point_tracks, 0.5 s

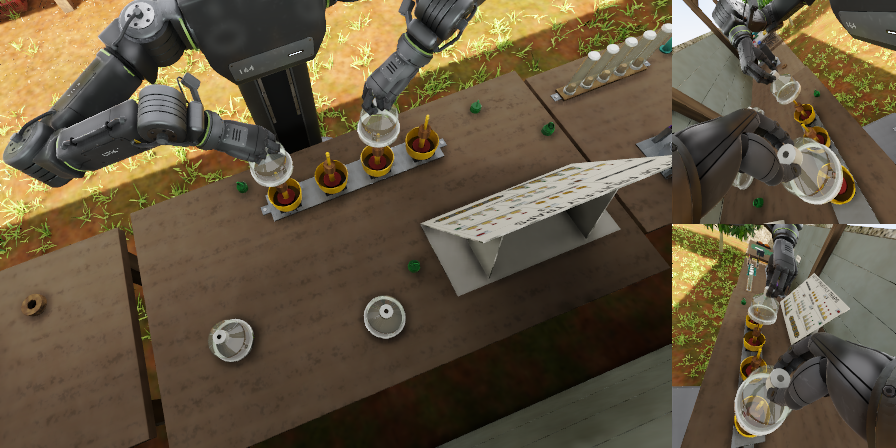R -145 -153 710, 12 7 99, 98 12 -13, 21, tips 13 21 105, 21 53 106, 6 55 106, -9 36 47, -18 35 43. L 87 -241 721, 4 32 95, 85 -51 14, 21, tips 13 -20 105, 20 -53 106, 6 -54 105, -9 -36 47, -19 -35 43. Base. Camera 841, -8 -38 -92
0: (237.7, 124.5, 0.591)
1: (251.6, 144.4, 0.713)
2: (271.3, 146.2, 0.707)
3: (0.013, 0.021, 0.105)
4: (0.021, 0.053, 0.106)
5: (0.006, 0.055, 0.106)
6: (-0.009, 0.036, 0.047)
7: (-0.018, 0.035, 0.043)
10: (383.6, 57.2, 0.608)
11: (386.8, 97.8, 0.724)
12: (369.9, 107.3, 0.719)
13: (0.013, -0.020, 0.105)
14: (0.020, -0.053, 0.106)
15: (0.006, -0.054, 0.105)
16: (-0.009, -0.036, 0.047)
17: (-0.019, -0.035, 0.043)
base: (0.000, 0.000, 0.000)

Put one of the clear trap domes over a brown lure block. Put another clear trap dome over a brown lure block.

0: (238.0, 125.1, 0.592)
1: (255.3, 145.2, 0.713)
2: (268.0, 146.4, 0.709)
3: (0.014, 0.031, 0.102)
4: (0.019, 0.048, 0.105)
5: (0.005, 0.050, 0.104)
10: (383.2, 58.3, 0.614)
11: (383.3, 99.8, 0.729)
12: (372.6, 105.6, 0.726)
13: (0.013, -0.029, 0.103)
14: (0.019, -0.048, 0.104)
15: (0.006, -0.051, 0.104)
16: (-0.009, -0.036, 0.048)
17: (-0.018, -0.034, 0.044)
